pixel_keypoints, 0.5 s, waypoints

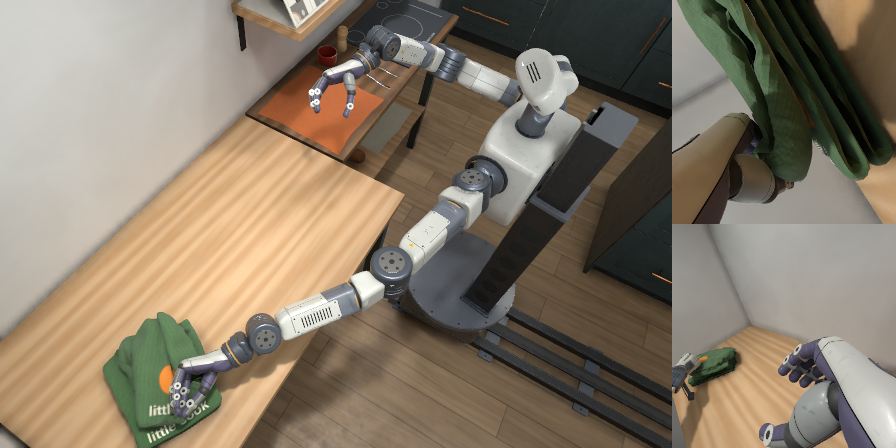R -10 -288 1167, -16 99 1, -98 -15 -12, 57, tips 15 10 125, 21 82 125, 4 83 125, -12 83 122, -28 85 109. L -315 384 958, -31 89 -34, 95 27 -16, 0, tips 10 -41 125, 21 -50 126, 3 -48 126, -13 -47 121, -28 -49 109. Base. Camera 1917, 7 -56 -83

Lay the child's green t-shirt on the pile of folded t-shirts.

R502258500511332500479324500t500500500i500500500m500500500r500500500l500500500 L372692500t506484495i499511496m501506497l500500500 B500500500
